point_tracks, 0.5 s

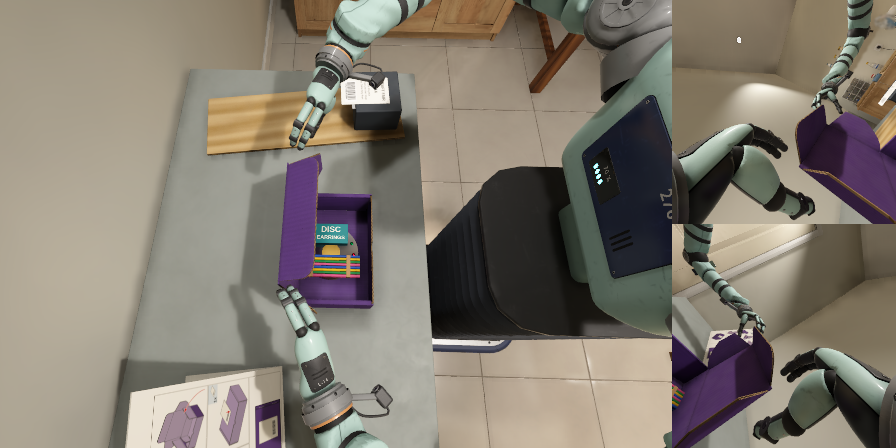R -52 -151 581, -41 77 49, -22 45 -87, 62, tips 12 2 104, 18 76 106, 3 77 105. L -62 128 486, -46 -42 78, 14 84 53, 62, tips 13 -2 105, 18 -76 106, 3 -77 106. Base. Camera 1533, 0 -33 -94
0: (332.9, 67.4, 0.521)
1: (311.6, 131.4, 0.617)
2: (297.7, 141.8, 0.545)
3: (0.012, 0.002, 0.104)
4: (0.018, 0.076, 0.106)
5: (0.003, 0.077, 0.105)
10: (329.5, 374.7, 0.392)
11: (298.2, 329.6, 0.508)
12: (286.6, 290.1, 0.464)
13: (0.013, -0.002, 0.105)
14: (0.018, -0.076, 0.106)
15: (0.003, -0.077, 0.106)
base: (0.000, 0.000, 0.000)

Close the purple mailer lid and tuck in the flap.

0: (335.3, 74.1, 0.541)
1: (307.8, 138.3, 0.621)
2: (296.0, 142.1, 0.544)
4: (0.018, 0.077, 0.106)
10: (329.9, 374.5, 0.392)
11: (298.3, 329.4, 0.507)
12: (286.8, 289.9, 0.464)
base: (0.000, 0.000, -0.001)
